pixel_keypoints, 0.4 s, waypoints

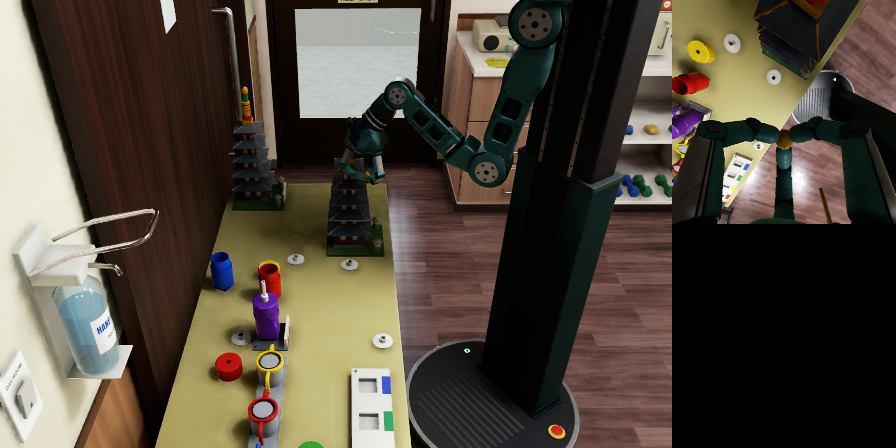R 77 -111 1564, 1 82 57, 100 0 -2, 13, tips 0 -15 135, 13 8 135, -13 7 135. Base. Camera 1808, -1 -82 -57

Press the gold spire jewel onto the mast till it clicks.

R518287499513354500521354499t500507496i489494492m512494492 B500500500
